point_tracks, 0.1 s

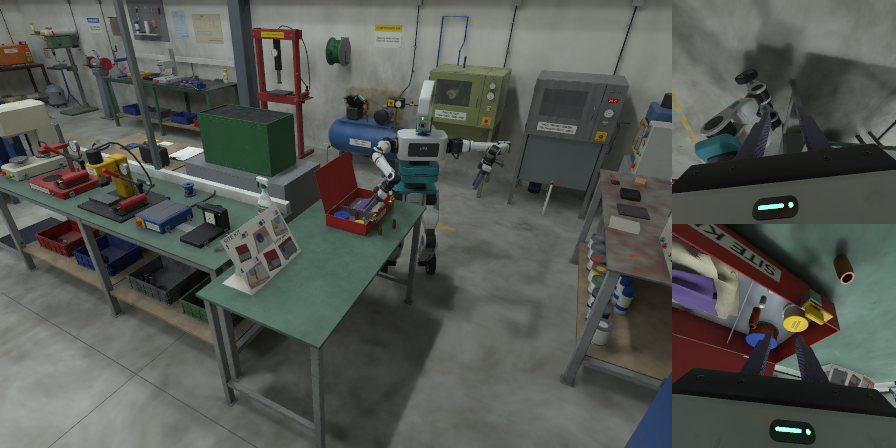R 176 -85 2337, -59 68 43, -6 50 -86, 43. L 906 -247 2561, -29 80 53, -20 49 -85, 50. Base. Camera 1219, 0 -87 -50
0: (377.5, 194.5, 2.285)
1: (364.6, 206.3, 2.364)
2: (364.6, 211.3, 2.309)
10: (482.7, 169.1, 2.498)
11: (474.3, 187.4, 2.532)
12: (473.2, 183.0, 2.591)
base: (0.000, 0.000, 0.000)

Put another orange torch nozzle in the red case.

0: (383.0, 192.7, 2.261)
1: (369.5, 205.7, 2.333)
2: (371.3, 210.8, 2.278)
